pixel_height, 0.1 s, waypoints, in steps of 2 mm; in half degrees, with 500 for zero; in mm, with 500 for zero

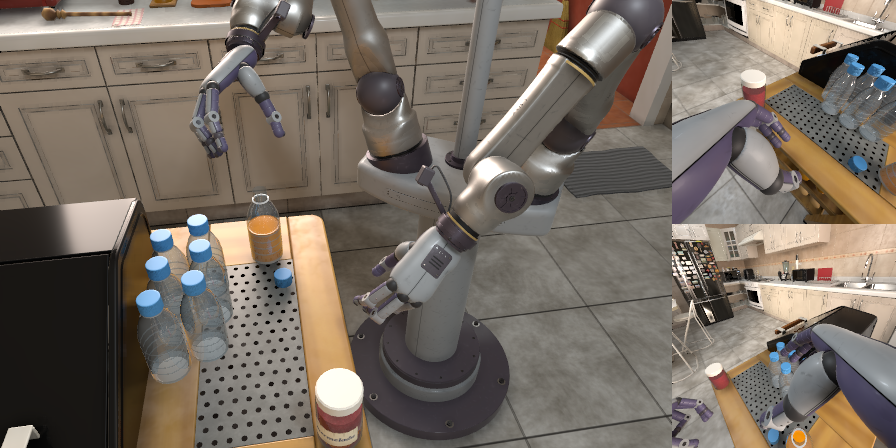R -141 387 711, 36 76 -54, -77 -8 -63, 90, tips 16 -2 137, 27 105 138, 6 105 138, -17 105 134. L 52 582 573, -53 75 39, 39 -19 90, 48, tips 17 -19 137, 25 -84 138, 6 -83 138, -11 -31 88. Camera 1491, -1 62 78, 100 1 0

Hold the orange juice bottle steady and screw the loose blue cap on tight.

R243138547496497499500t500500500i500500501m500501500 L367282454498504496500t500500500i500500500m500500500r500500499
